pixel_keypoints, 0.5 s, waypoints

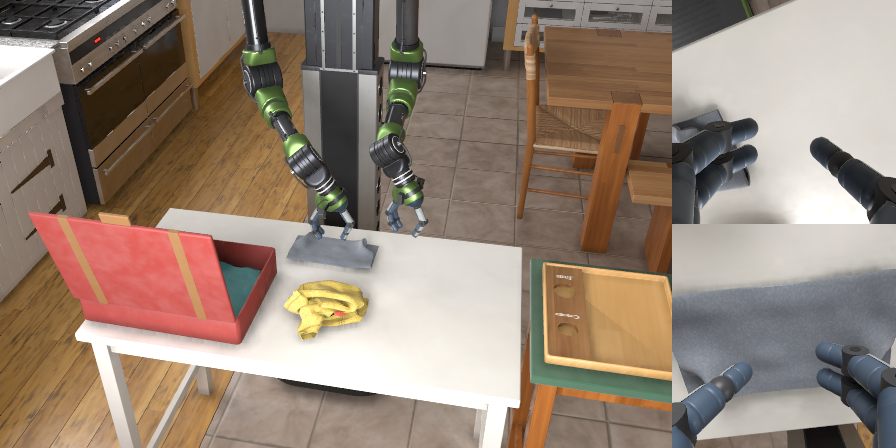R -12 28 2040, 1 83 56, -97 -14 22, 49, tips 0 -34 145, 12 33 146, -12 33 146. L 196 13 2003, 2 83 56, 79 33 -52, 40, tips 0 29 145, 12 -28 146, -12 -28 146. Base. Camera 1232, -1 -83 -56

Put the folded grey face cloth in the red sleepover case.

R494480513508535512482529513t500500500i500500500m500500500 L571451500577510501561501499t500500500i500499500m500500500 B500500500
